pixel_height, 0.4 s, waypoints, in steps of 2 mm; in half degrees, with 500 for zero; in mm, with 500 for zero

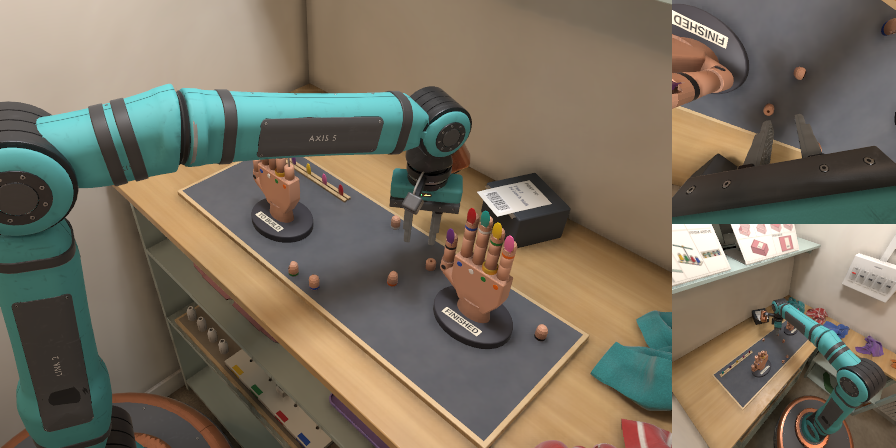R 142 671 740, -1 100 0, -99 -1 17, 31. Camera 1604, 0 66 75, 100 0 0

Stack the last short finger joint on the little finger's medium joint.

R432249454499510499500
